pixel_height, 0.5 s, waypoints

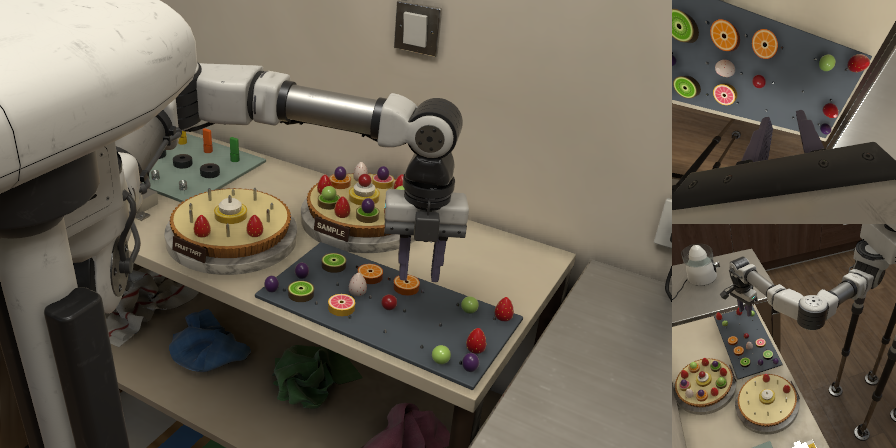R 137 618 911, 0 100 0, 100 0 -5, 34. Base. Camera 729, 1 51 86, 100 -3 0

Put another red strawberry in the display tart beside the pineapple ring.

R477311074500500499500 B500500500
